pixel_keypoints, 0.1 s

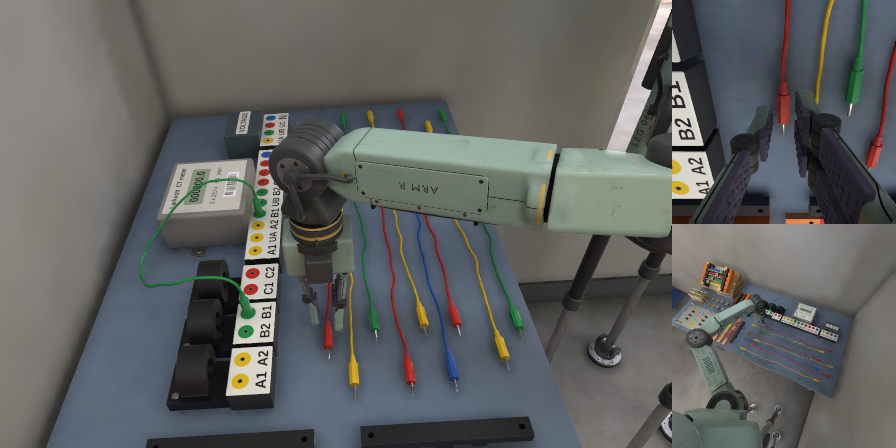R -14 120 699, 6 78 62, 100 -7 -1, 18. Base. Camera 617, -6 -73 -68

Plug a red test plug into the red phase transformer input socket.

R482531501475628501502626501 B500500500
